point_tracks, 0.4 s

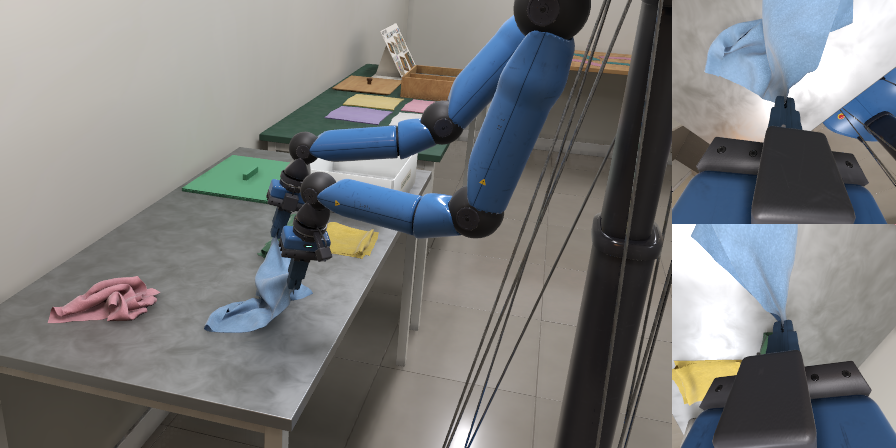R -144 18 1765, -33 87 37, -93 -23 -28, 2. L -89 122 1540, -25 84 48, 95 11 30, 2. Base. Camera 1612, 4 -92 -38
0: (290.6, 186.5, 1.720)
1: (280.1, 231.4, 1.768)
2: (271.3, 229.3, 1.762)
10: (306.3, 233.3, 1.482)
11: (298.2, 280.8, 1.543)
12: (288.0, 279.9, 1.537)
base: (0.000, 0.000, 0.000)

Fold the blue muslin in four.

0: (300.3, 174.1, 1.708)
1: (290.1, 219.7, 1.756)
2: (280.0, 217.2, 1.750)
10: (309.1, 217.3, 1.456)
11: (298.3, 265.2, 1.519)
12: (286.5, 262.7, 1.513)
